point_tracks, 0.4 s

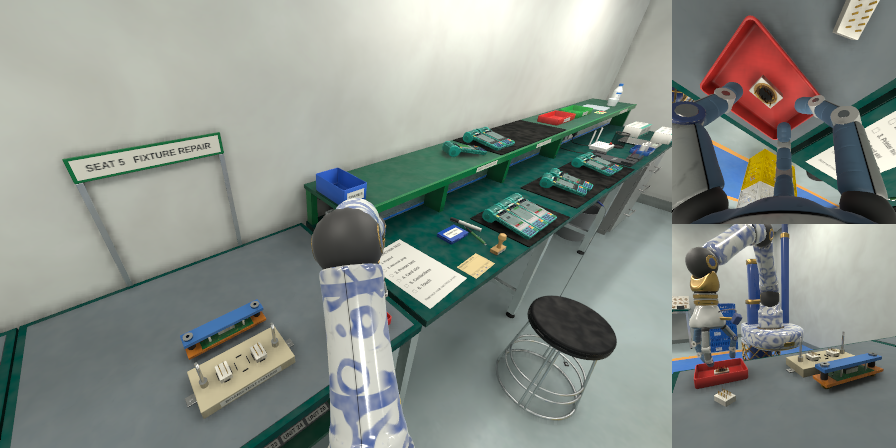R 82 220 872, 0 83 55, 60 -44 67, 53, tips 0 -59 146, 20 11 146, -20 11 147. Base. Camera 723, 0 -84 -54
0: (366.4, 268.8, 0.806)
1: (356.7, 308.7, 0.847)
2: (370.7, 292.9, 0.896)
3: (0.000, -0.059, 0.146)
4: (0.020, 0.011, 0.146)
5: (-0.020, 0.011, 0.147)
base: (0.000, 0.000, 0.000)

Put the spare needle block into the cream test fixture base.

0: (348.9, 257.8, 0.837)
1: (350.5, 298.6, 0.873)
2: (345.5, 280.6, 0.934)
4: (0.020, 0.012, 0.147)
